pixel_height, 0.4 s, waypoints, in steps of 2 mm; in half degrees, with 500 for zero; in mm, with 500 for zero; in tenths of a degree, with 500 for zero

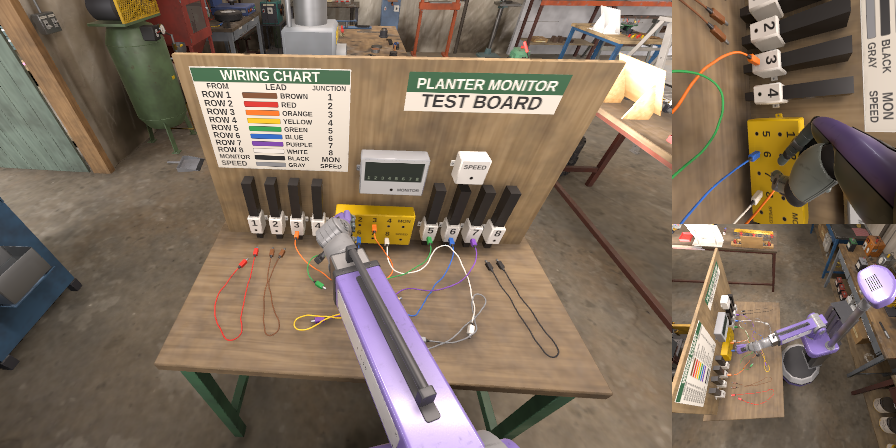R 50 675 685, 57 76 30, -42 -4 91, 0, tips 16 35 121, 16 59 122, 6 36 86, -9 31 78, -18 32 69. Base. Camera 1692, 0 67 74, 100 0 0

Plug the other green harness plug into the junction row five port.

R329246504497568507500t501511498i501496500m500500501r500499499l500500502 B500500500
